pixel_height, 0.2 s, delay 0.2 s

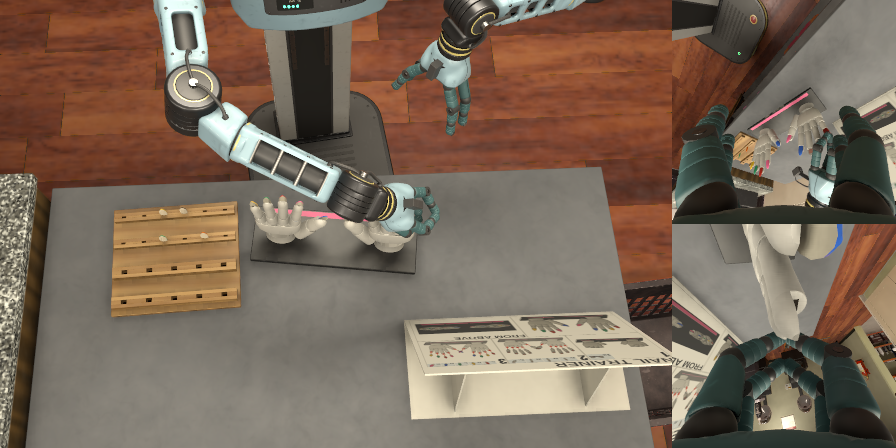R 162 1259 500, 62 76 16, 2 -22 98, 0, tips 18 -5 129, 19 7 130, -19 5 130, -19 -4 130. L 169 1170 687, -19 96 -19, 71 0 -71, 112, tips 18 66 131, 19 -66 131, -19 -66 131, -19 66 131. Base. Camera 1445, 0 93 36, 100 0 0

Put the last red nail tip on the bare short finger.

R426212196500500500504t500496500i500504500m500505500r500495500 L429101275500500500500t500499500i500500500m500500500r500500500 B500500500
